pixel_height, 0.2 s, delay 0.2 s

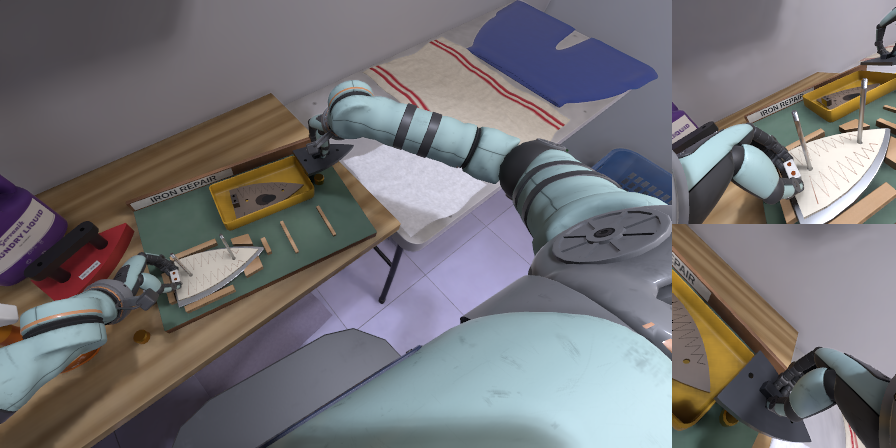R -18 531 507, 0 100 0, -47 0 88, 8, tips 14 27 105, 18 47 105, 4 49 105. L -279 562 218, 40 89 22, 46 0 -89, 20, tips 12 -21 104, 17 -54 105, 3 -54 105. Base. Camera 620, 3 86 51, 100 -3 0

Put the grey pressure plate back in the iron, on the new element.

R319149091500500500492t502513496i498488496m499497499 L173278049502500497485t502477492i500515494m501507497 B500500500
